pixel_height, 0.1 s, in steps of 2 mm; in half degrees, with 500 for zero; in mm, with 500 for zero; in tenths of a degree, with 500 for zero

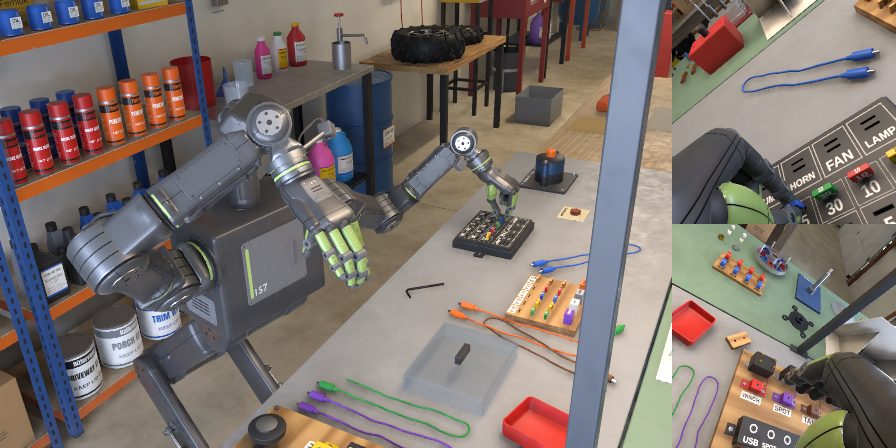R -29 491 883, 0 100 0, 72 0 -70, 96, tips 15 -12 123, 21 106 124, 4 106 125, -13 107 122, -28 104 102. L 392 767 1581, 3 100 -2, -89 3 45, 0, tips 15 -42 124, 16 -55 126, 7 -45 63, -10 -43 56, -22 -41 51. Base. Camera 1676, -2 44 90, 100 5 0

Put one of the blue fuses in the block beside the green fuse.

R333261592 L500220448500500502500t505469484i508534480m500500500r500500499l500500500 B500500500
